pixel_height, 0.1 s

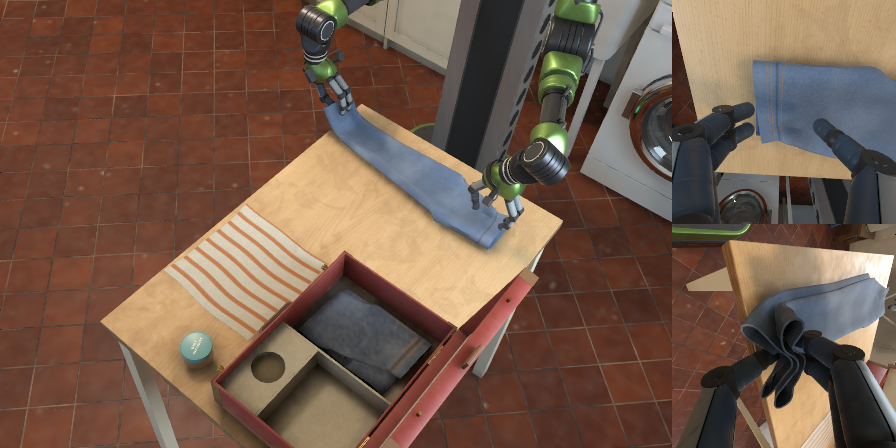R 72 1270 1377, 51 75 -42, 58 -66 -48, 0, tips 0 -8 143, 12 8 145, -12 8 145. L 414 1258 1030, -1 100 0, -78 -1 63, 59, tips 0 39 145, 12 -37 146, -12 -38 146. Base. Camera 1323, 4 79 62, 100 -5 0

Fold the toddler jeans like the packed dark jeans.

R348107070515500518500t500507497i500493497m500494498 L490212065500500500501t500500500i500500500m500500500 B500500500
